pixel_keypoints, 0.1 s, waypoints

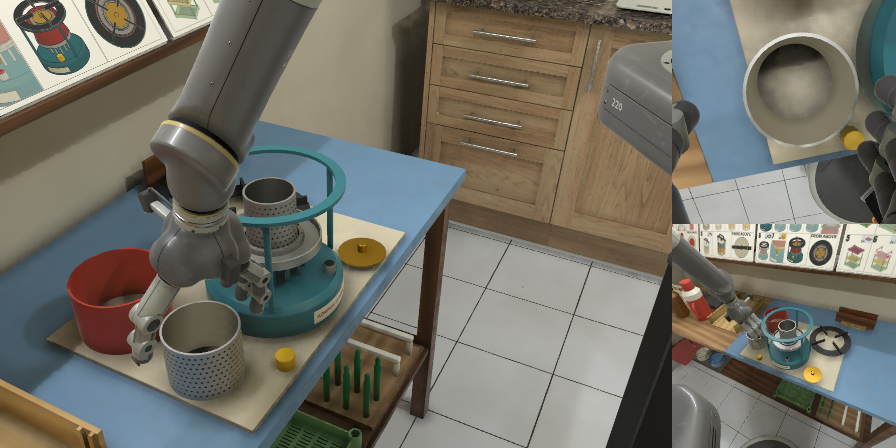R -180 119 871, -16 72 67, 68 -41 61, 135, tips 0 -81 176, 30 77 178, 0 78 178, -30 78 178. Base. Camera 716, 0 -83 -56

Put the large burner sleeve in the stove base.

R366548519316686521405603513t500505500i500496500m500496500r500496500 B500500500
